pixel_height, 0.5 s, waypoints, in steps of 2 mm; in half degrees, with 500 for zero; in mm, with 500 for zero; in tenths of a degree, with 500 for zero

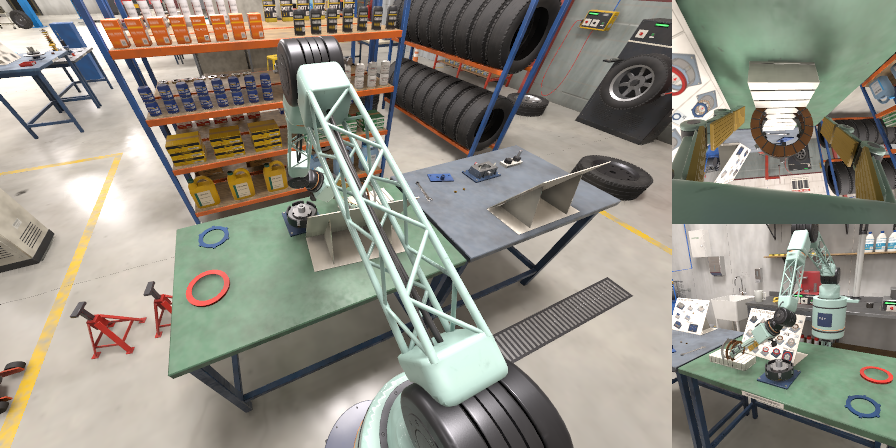R 79 765 955, 67 63 39, -36 -17 91, 145. Base. Camera 1712, 0 71 71, 100 0 0

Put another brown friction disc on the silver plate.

R353197469501499500474 B500500500
